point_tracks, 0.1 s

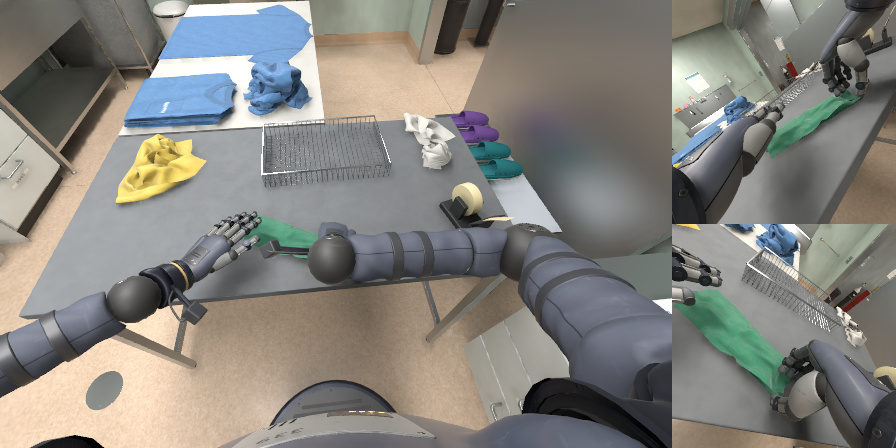R -21 72 645, -5 55 83, 10 -83 55, 34, tips 14 22 124, 21 71 125, 4 71 125, -13 72 122, -28 73 109. L -212 84 643, 31 28 91, -37 92 -16, 30, tips 55 -104 75, 26 -144 97, 4 -153 102, -18 -144 97, -40 -123 86. Base. Head -6 54. Camera 1438, 0 -58 -81
0: (327.3, 226.1, 0.545)
1: (324.5, 265.3, 0.630)
2: (327.3, 244.2, 0.660)
3: (0.014, 0.022, 0.124)
4: (0.021, 0.071, 0.125)
5: (0.004, 0.071, 0.125)
6: (-0.013, 0.072, 0.122)
7: (-0.028, 0.073, 0.109)
10: (203.1, 249.7, 0.534)
11: (237.1, 270.3, 0.639)
12: (246.4, 249.8, 0.647)
13: (0.055, -0.104, 0.075)
14: (0.026, -0.144, 0.097)
15: (0.004, -0.153, 0.102)
16: (-0.018, -0.144, 0.097)
17: (-0.040, -0.123, 0.086)
base: (0.000, 0.000, 0.000)
head: (-0.102, 0.948)

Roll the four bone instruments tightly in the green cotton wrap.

0: (328.4, 227.5, 0.548)
1: (325.4, 266.3, 0.634)
2: (328.1, 245.1, 0.663)
3: (0.015, 0.022, 0.124)
10: (203.1, 249.7, 0.534)
11: (237.2, 270.2, 0.639)
12: (246.4, 249.8, 0.647)
15: (0.004, -0.153, 0.103)
16: (-0.017, -0.144, 0.097)
head: (-0.105, 0.947)
